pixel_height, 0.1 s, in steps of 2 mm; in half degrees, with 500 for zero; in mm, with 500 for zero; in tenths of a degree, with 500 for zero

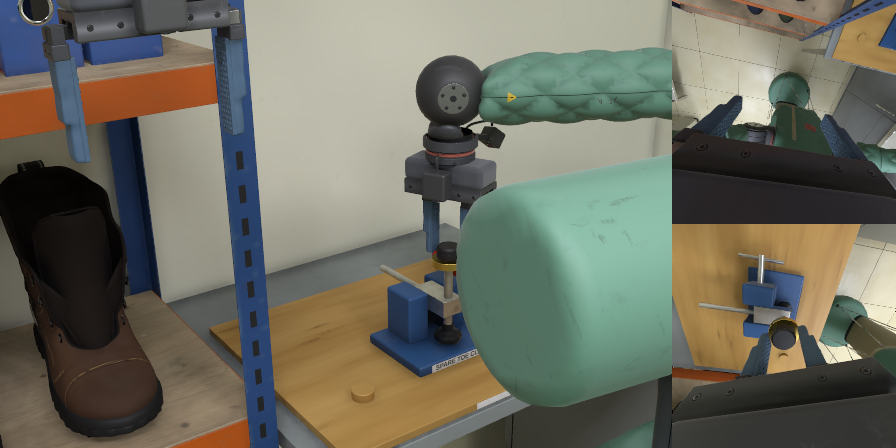R 134 430 1011, 0 100 0, 81 0 -59, 39. L -139 153 600, 0 100 0, 86 0 52, 110. Base. Camera 1515, -1 36 93, 100 4 0

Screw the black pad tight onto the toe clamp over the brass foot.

R448245542500448500500 L158129681500500500500 B500500500
